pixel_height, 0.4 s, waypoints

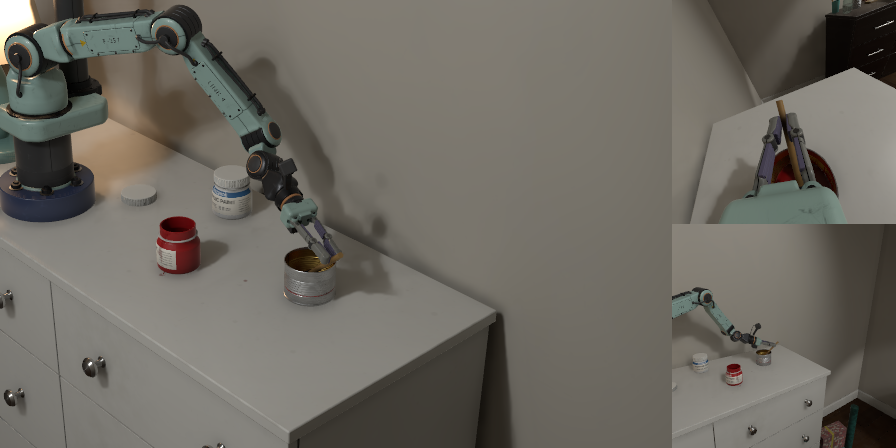R 16 837 1501, 52 33 -78, -83 0 -55, 8. Camera 936, 2 46 89, 100 -3 0

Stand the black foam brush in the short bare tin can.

R327250100500500500536
